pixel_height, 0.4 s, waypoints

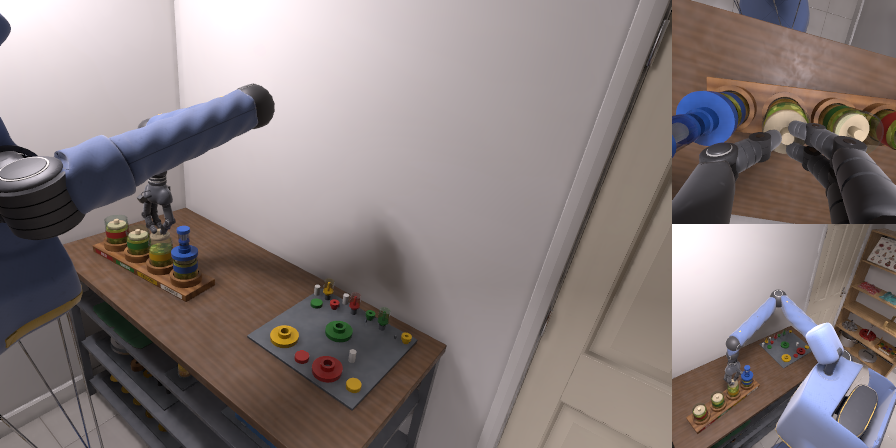R -569 752 1386, -3 100 1, -88 -3 47, 6, tips 0 -15 177, 15 15 179, -15 14 177. Base. Camera 951, 4 44 90, 99 -10 0

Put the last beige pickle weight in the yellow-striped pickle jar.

R159228198500500500494t500509496i500491497m500495498 B500500500
